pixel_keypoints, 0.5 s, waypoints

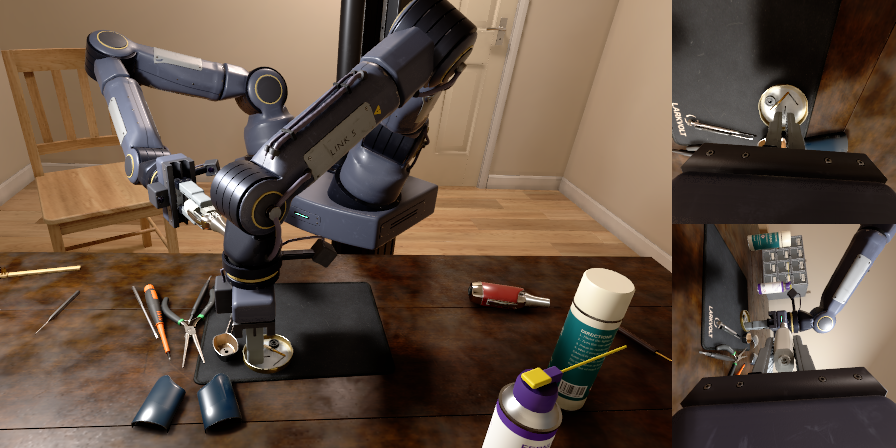R -202 -18 701, 64 39 -66, 6 -88 -47, 26. L -107 168 605, -6 88 47, 17 47 -87, 6. Camera 454, 6 -88 -47

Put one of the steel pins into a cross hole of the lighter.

R337441500369489491367472508 L417564490419687495419670488
